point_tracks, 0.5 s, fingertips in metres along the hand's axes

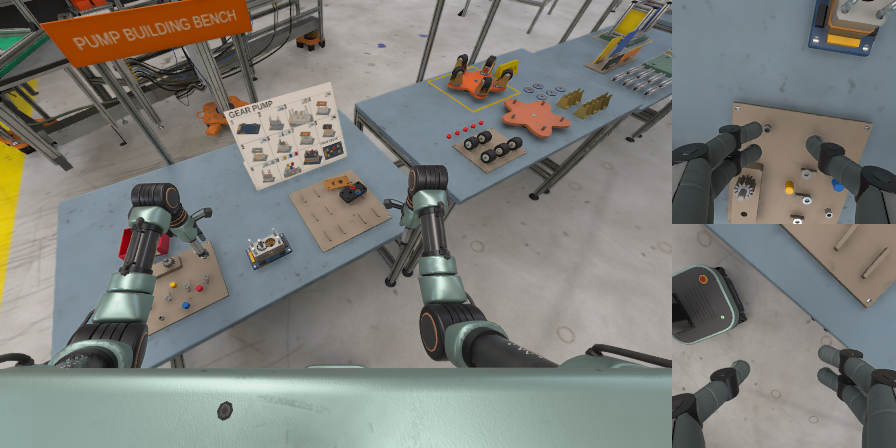R 208 30 767, 0 55 83, 31 -79 53, 63, tips 0 -41 145, 12 39 147, -12 39 147. L -413 67 769, -2 54 84, 58 69 -43, 40, tips 0 29 145, 12 -28 147, -12 -28 146. Base. Head 0 56. Camera 777, 0 -55 -83
0: (413.1, 209.2, 0.667)
1: (400.6, 244.0, 0.745)
2: (405.0, 222.0, 0.789)
3 thumb: (0.000, -0.041, 0.145)
4 index: (0.012, 0.039, 0.147)
5 middle: (-0.012, 0.039, 0.147)
10: (180.9, 224.0, 0.668)
11: (204.1, 252.2, 0.756)
12: (197.2, 237.9, 0.782)
13 thumb: (0.000, 0.029, 0.145)
14 index: (0.012, -0.028, 0.147)
15 middle: (-0.012, -0.028, 0.146)
base: (0.000, 0.000, 0.000)
head: (-0.001, 0.981)

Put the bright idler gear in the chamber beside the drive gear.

0: (413.0, 209.2, 0.667)
1: (400.5, 244.0, 0.745)
2: (404.9, 221.9, 0.789)
3 thumb: (0.000, -0.040, 0.145)
4 index: (0.012, 0.040, 0.147)
10: (136.2, 234.3, 0.673)
11: (165.7, 260.2, 0.762)
12: (157.2, 247.3, 0.785)
head: (0.002, 0.981)
